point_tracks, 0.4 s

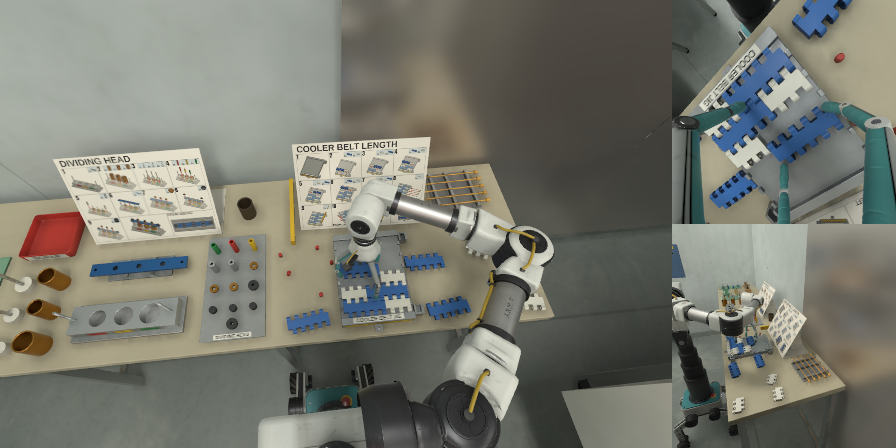R 87 160 992, 7 61 79, -41 -70 58, 129, tips 0 -71 200, 61 35 199, -61 36 199. Base. Head -6 60. Camera 995, 0 -49 -87
0: (363.6, 254.2, 0.897)
1: (375.3, 295.8, 0.948)
2: (352.7, 256.7, 1.035)
3: (0.000, -0.071, 0.200)
4: (0.061, 0.035, 0.199)
5: (-0.061, 0.036, 0.199)
base: (0.000, 0.000, 0.000)
head: (-0.100, 1.050)

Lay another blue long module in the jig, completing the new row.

0: (359.6, 242.1, 0.910)
1: (364.0, 282.9, 0.962)
2: (354.1, 249.2, 1.041)
3: (0.000, -0.060, 0.200)
4: (0.050, 0.029, 0.199)
5: (-0.050, 0.029, 0.199)
